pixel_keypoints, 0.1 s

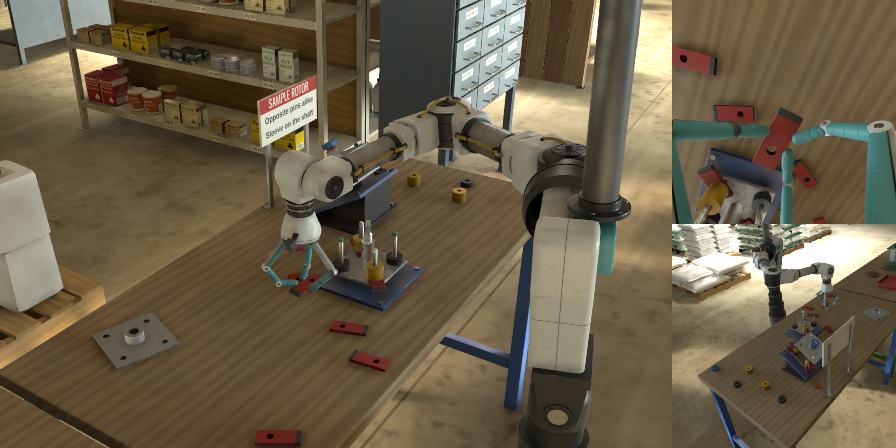R -71 153 1644, 1 88 48, -74 -32 59, 29, tips 0 -28 166, 11 12 164, -13 13 165. Base. Camera 988, -1 -88 -48

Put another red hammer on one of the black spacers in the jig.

R479492533484568533478558531t500515493i496492496m504489495 B500500500
